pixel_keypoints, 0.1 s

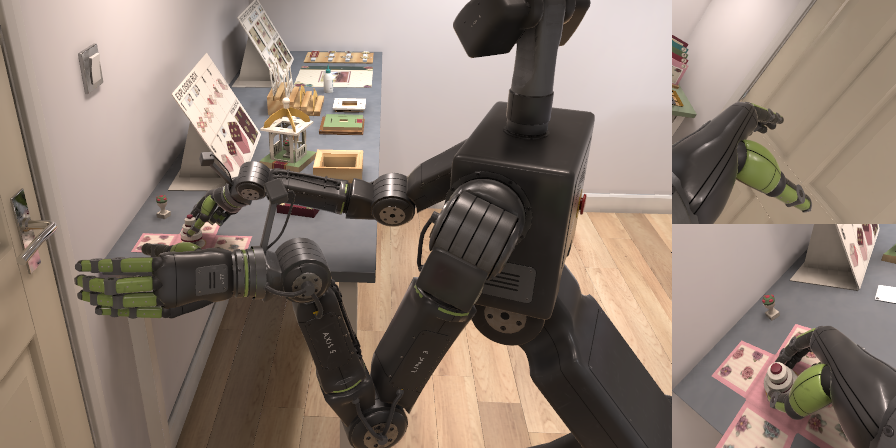R -325 8 1554, -65 74 18, -15 -36 92, 33, tips 15 23 124, 23 67 125, 6 73 126, -10 43 56, -22 42 50. L -263 44 836, -93 -10 36, 37 -18 91, 96, tips 15 12 123, 21 -106 124, 4 -106 125, -13 -107 122, -28 -104 102. Base. Camera 773, -1 -88 -47

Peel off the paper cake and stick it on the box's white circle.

R389444500356508504357499496t500512498i499498499m500489497r500500500l501499501 L369570500314537500252569500
